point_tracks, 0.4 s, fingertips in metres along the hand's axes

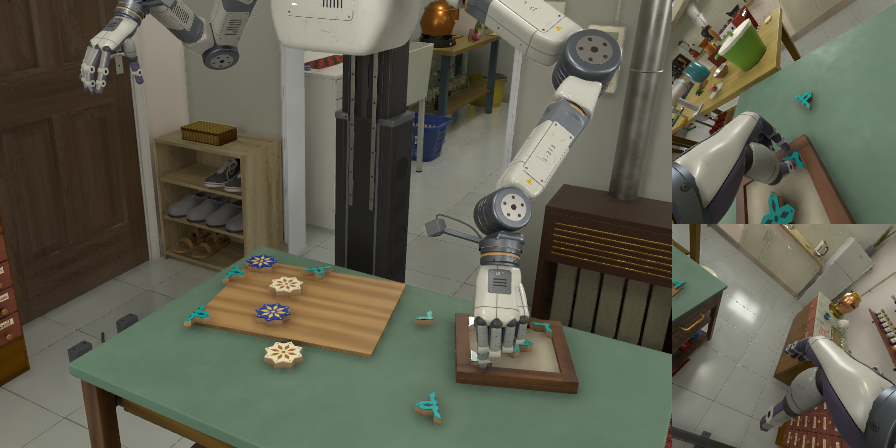R -471 -305 1498, -1 92 39, -54 32 -78, 96, tips 15 -12 123, 21 106 124, 4 106 125, -13 107 122, -28 104 102. L 225 200 1057, -1 92 39, 15 -38 91, 5, tips 15 -32 124, 16 -62 126, 7 -43 74, -10 -40 66, -21 -39 59. Base. Camera 631, 1 -92 -39
0: (111.3, 25.1, 1.452)
1: (138.1, 78.0, 1.543)
2: (96.2, 86.8, 1.453)
3 thumb: (0.015, -0.012, 0.123)
4 index: (0.021, 0.106, 0.124)
5 middle: (0.004, 0.106, 0.125)
6 ring: (-0.013, 0.107, 0.122)
7 little: (-0.028, 0.104, 0.102)
10: (490.1, 284.3, 1.011)
11: (481.7, 349.3, 1.069)
12: (482.4, 358.5, 1.046)
13 thumb: (0.015, -0.032, 0.124)
14 index: (0.016, -0.062, 0.126)
15 middle: (0.007, -0.043, 0.074)
16 ring: (-0.010, -0.040, 0.066)
17 little: (-0.021, -0.039, 0.059)
base: (0.000, 0.000, 0.000)

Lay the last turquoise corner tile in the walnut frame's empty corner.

0: (111.3, 25.1, 1.452)
1: (138.0, 78.0, 1.543)
2: (96.1, 86.8, 1.453)
10: (490.0, 273.3, 1.006)
11: (481.4, 336.0, 1.072)
12: (482.6, 351.5, 1.033)
13 thumb: (0.015, -0.019, 0.124)
14 index: (0.015, -0.074, 0.125)
17 little: (-0.022, -0.039, 0.059)
